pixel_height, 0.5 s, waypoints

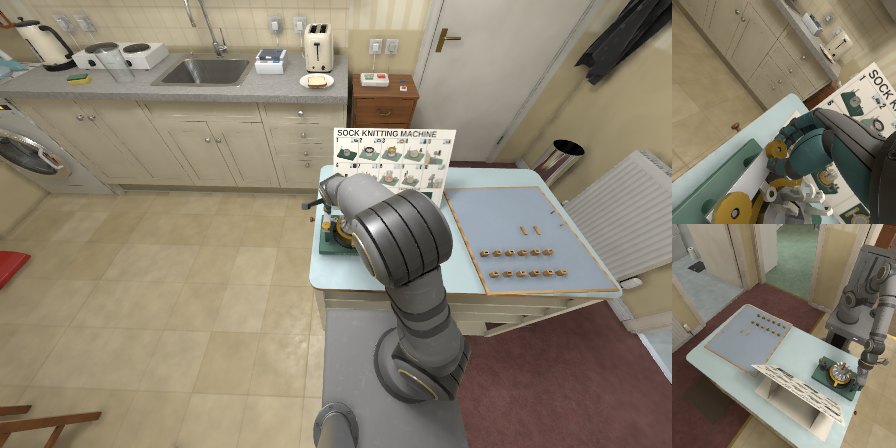R -26 577 483, -1 100 -2, -9 2 100, 21, tips 12 23 104, 20 57 106, 5 56 105. Base. Camera 699, 0 81 59, 100 0 0

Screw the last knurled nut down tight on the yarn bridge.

R326206124501634498485t504513497i499492498m500494498 B500500500
